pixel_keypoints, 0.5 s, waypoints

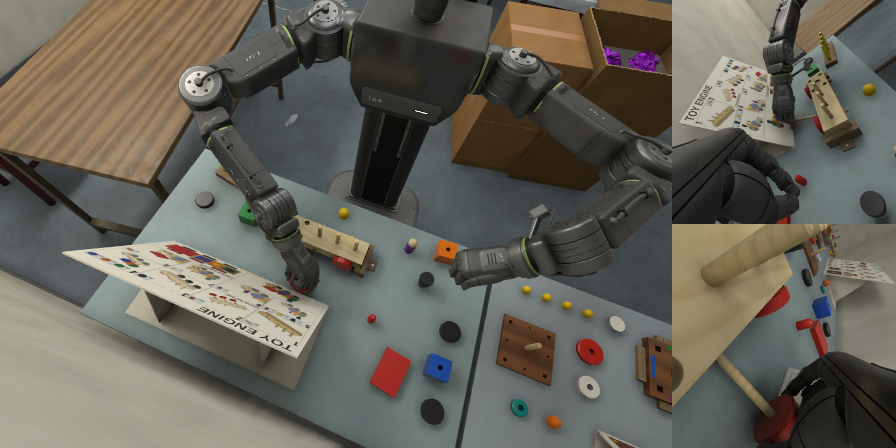R -86 138 794, -28 74 61, 86 47 -18, 26, tips 13 13 104, 13 68 105, 5 36 60, -9 34 53, -18 33 48. L 234 92 638, -6 46 89, 100 6 4, 0, tips 11 -35 103, 16 -43 105, 5 -36 58, -8 -34 51, -18 -33 46. Base. Camera 801, 6 -46 -89

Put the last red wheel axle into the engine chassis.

R470529455456576469468584473t501519496i502481497m500500495r500500497l500501497 Lt501497499i500503499m500500500r500500501l500500500
